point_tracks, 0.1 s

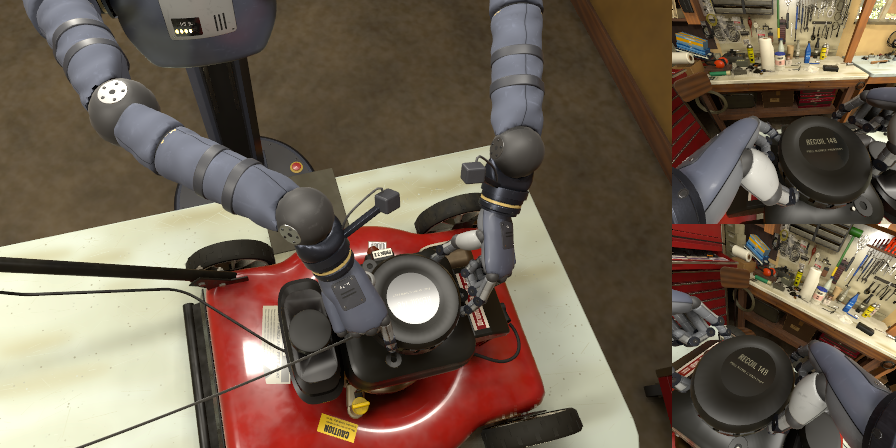R 65 134 775, 27 31 91, 36 84 -40, 63, tips 6 -6 123, 11 100 124, 7 45 63, -10 42 56, -22 41 51. L 175 91 802, -58 53 62, -41 -84 34, 51, tips 7 -3 123, 11 -95 124, 6 -43 70, -10 -41 62, -22 -40 56. Camera 1183, 4 -40 -92
0: (360.4, 297.3, 0.666)
1: (367.9, 287.4, 0.791)
2: (389.7, 337.8, 0.758)
3: (0.006, -0.006, 0.123)
4: (0.011, 0.100, 0.124)
5: (0.007, 0.045, 0.063)
6: (-0.010, 0.042, 0.056)
7: (-0.022, 0.041, 0.051)
10: (508.2, 242.4, 0.728)
11: (436.6, 261.9, 0.814)
12: (458.9, 302.5, 0.789)
13: (0.007, -0.003, 0.123)
14: (0.011, -0.095, 0.124)
15: (0.006, -0.043, 0.070)
16: (-0.010, -0.041, 0.062)
17: (-0.022, -0.040, 0.056)

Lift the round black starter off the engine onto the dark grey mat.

0: (365.5, 291.4, 0.667)
1: (374.3, 286.2, 0.790)
2: (393.2, 327.0, 0.763)
3: (0.015, 0.013, 0.126)
4: (0.015, 0.078, 0.127)
6: (-0.010, 0.043, 0.055)
7: (-0.022, 0.042, 0.051)
10: (503.2, 242.8, 0.724)
11: (433.7, 266.1, 0.807)
12: (450.9, 298.5, 0.788)
13: (0.015, -0.012, 0.125)
14: (0.015, -0.083, 0.126)
17: (-0.021, -0.040, 0.056)
